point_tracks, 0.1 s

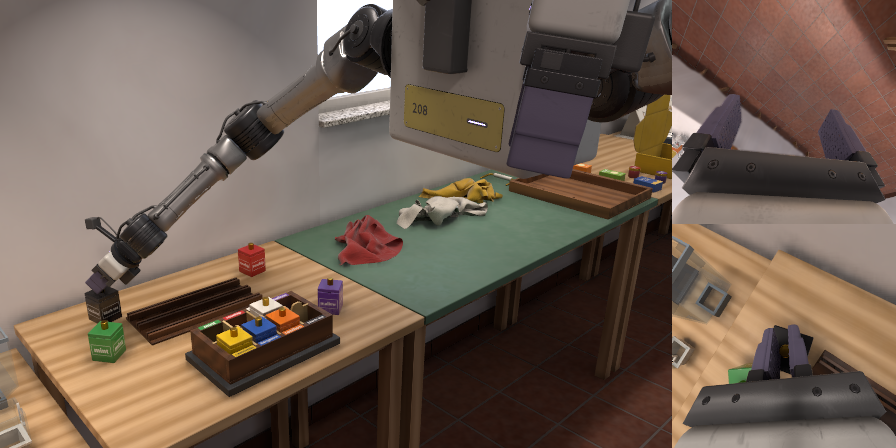R -530 130 1428, -71 60 37, 17 -37 91, 14. L 142 -56 447, -16 94 28, 26 -24 94, 94. Camera 785, 0 -93 -37
0: (128.5, 249.6, 1.383)
1: (93.1, 284.7, 1.413)
2: (100.8, 277.8, 1.444)
10: (585.5, -40.2, 0.412)
11: (536.1, 134.0, 0.500)
12: (541.5, 153.8, 0.393)

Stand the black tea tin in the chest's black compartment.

0: (149.9, 244.9, 1.373)
1: (115.4, 278.4, 1.410)
2: (120.0, 274.5, 1.428)
10: (585.6, -40.2, 0.413)
11: (536.1, 134.0, 0.500)
12: (541.8, 153.8, 0.393)
